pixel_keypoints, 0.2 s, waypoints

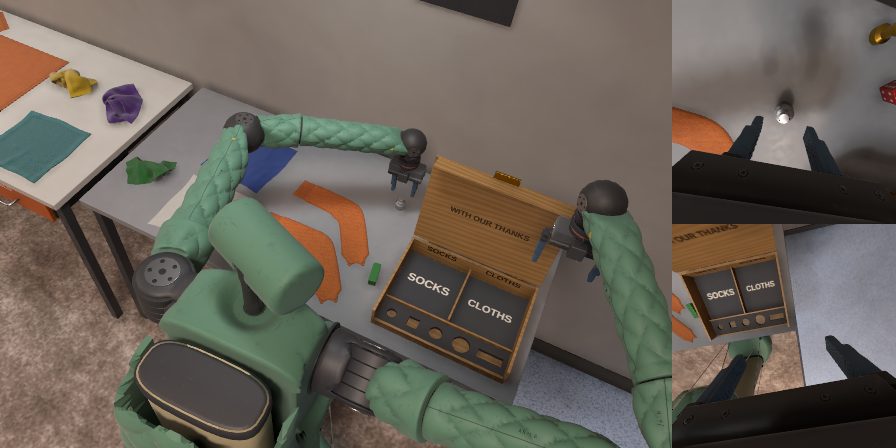R 498 91 1240, -4 63 78, 91 35 -23, 110. L 222 -113 1868, -4 63 78, 91 35 -23, 57. Base. Camera 2258, 4 -63 -78

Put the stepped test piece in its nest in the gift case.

R746510500696544500755577500 L570417512574460512555450510 B500500500
